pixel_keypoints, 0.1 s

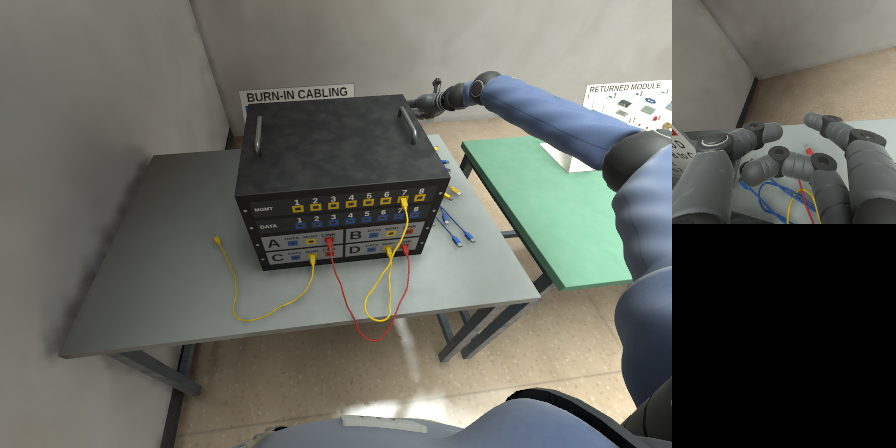R 283 -444 1132, -41 -17 90, 89 12 43, 0, tips 0 -13 168, 15 35 178, -15 -25 119. Base. Head -7 49. Camera 1562, 0 -65 -76

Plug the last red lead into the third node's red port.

R587344544565352542569353541t500500500i500500500m500500500 B500500500
